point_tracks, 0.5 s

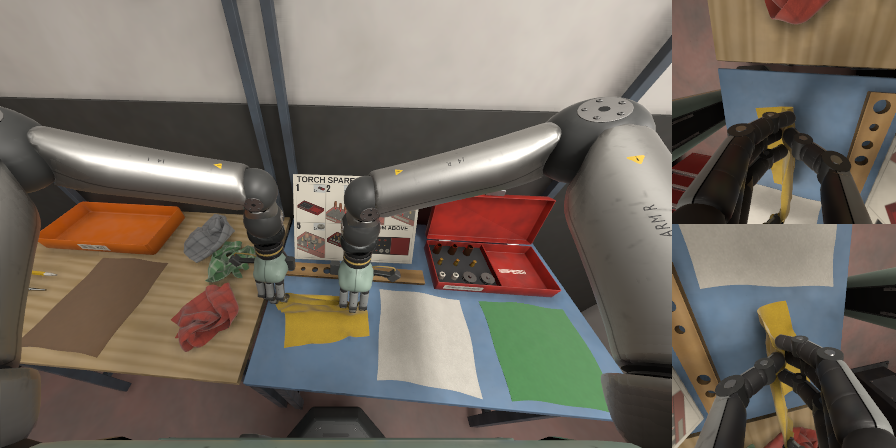R 42 197 567, -2 82 57, -10 57 -82, 0, tips 0 -8 145, 23 0 145, 0 9 148, -23 -2 145. L -151 181 583, -3 82 57, 10 -57 82, 0, tips 0 8 146, 23 3 144, 0 -9 148, -23 -1 146. Base. Head 0 45. Camera 672, 0 -70 -71
0: (355.1, 267.4, 0.498)
1: (352.0, 297.7, 0.575)
2: (351.6, 304.4, 0.559)
3: (0.000, -0.008, 0.145)
4: (0.023, 0.000, 0.145)
5: (0.000, 0.009, 0.148)
6: (-0.023, -0.002, 0.145)
10: (270.6, 259.2, 0.514)
11: (278.1, 289.6, 0.591)
12: (275.7, 295.9, 0.575)
13: (0.000, 0.008, 0.146)
14: (0.023, 0.003, 0.144)
15: (0.000, -0.009, 0.148)
16: (-0.023, -0.001, 0.146)
base: (0.000, 0.000, 0.000)
head: (0.000, 0.785)

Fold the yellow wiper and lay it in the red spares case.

0: (354.8, 263.3, 0.536)
1: (351.9, 291.4, 0.615)
2: (351.5, 297.6, 0.599)
3: (0.000, -0.001, 0.142)
4: (0.023, -0.001, 0.145)
5: (0.000, 0.000, 0.144)
6: (-0.023, -0.003, 0.145)
10: (275.9, 255.7, 0.552)
11: (282.4, 284.1, 0.631)
12: (280.3, 290.0, 0.615)
13: (0.000, -0.001, 0.142)
14: (0.023, 0.004, 0.144)
15: (0.000, 0.000, 0.144)
16: (-0.023, 0.000, 0.145)
